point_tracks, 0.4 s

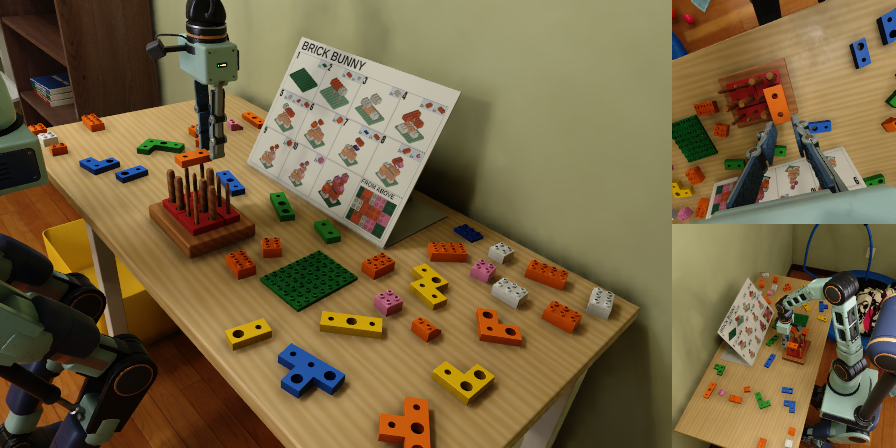R -224 -146 952, -8 85 53, -63 -45 63, 28. Base. Camera 539, 7 -84 -53
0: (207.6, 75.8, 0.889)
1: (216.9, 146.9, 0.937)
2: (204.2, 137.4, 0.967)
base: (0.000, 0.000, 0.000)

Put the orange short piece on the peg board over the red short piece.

0: (207.8, 85.1, 0.897)
1: (216.0, 154.2, 0.948)
2: (205.5, 146.2, 0.973)
